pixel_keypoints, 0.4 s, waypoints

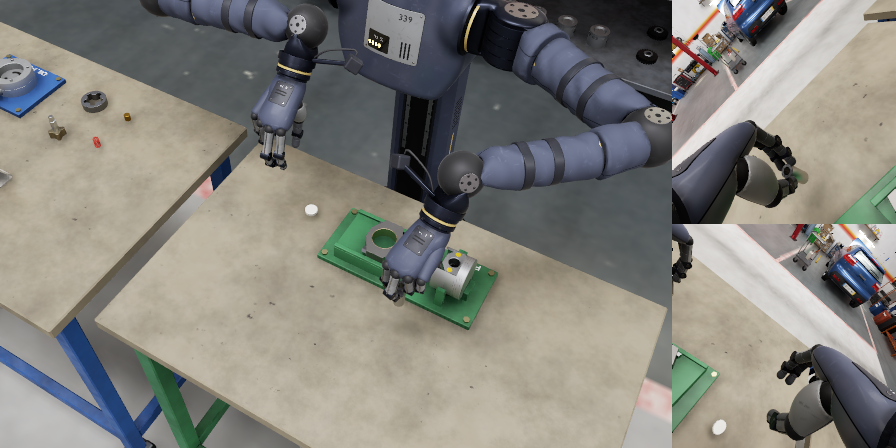R -88 -130 1237, 0 63 78, -49 68 -55, 42, tips 15 19 124, 24 75 125, 6 75 125, -10 40 66, -21 39 60. L 107 101 1142, -1 63 78, 67 -57 47, 12, tips 15 -31 124, 24 -57 126, 7 -59 125, -10 -43 56, -22 -41 51. Camera 1089, 0 -63 -78

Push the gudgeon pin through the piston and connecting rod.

R447314500461374501440408499t500500500i500500500m500500500r500500500l500500500 L632449531626513525618523531t502486496i498508497m500506497r500500500l501501500
